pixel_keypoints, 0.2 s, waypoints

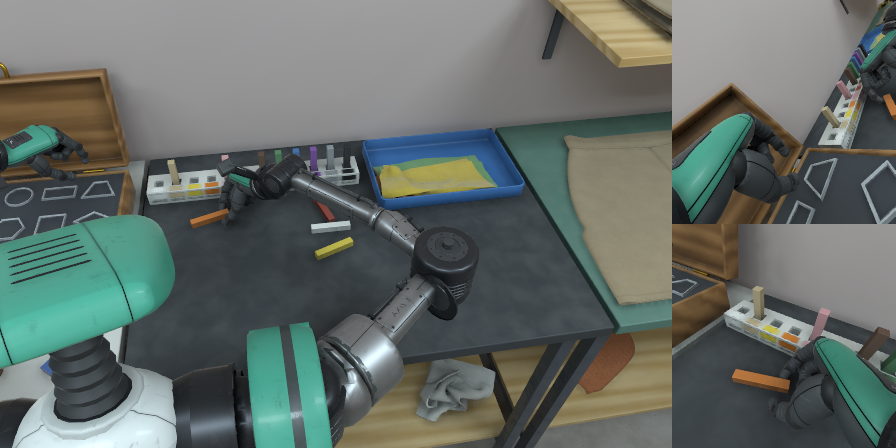R -230 -22 1107, -49 71 50, -32 -68 65, 14, tips 16 26 124, 16 67 124, 6 44 65, -10 41 59, -22 41 53. L -503 -110 1033, 29 35 89, -56 82 -15, 12, tips 15 -28 125, 16 -67 126, 6 -43 74, -10 -40 66, -22 -39 59. Base. Camera 1593, 1 -70 -72

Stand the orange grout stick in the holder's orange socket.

R413417500391490502388477499t500505499i500496499m500500500r500501499l501499500 L192367500237422500245406500t500500500i500500500m500500499r500500500l500500500 B500500500
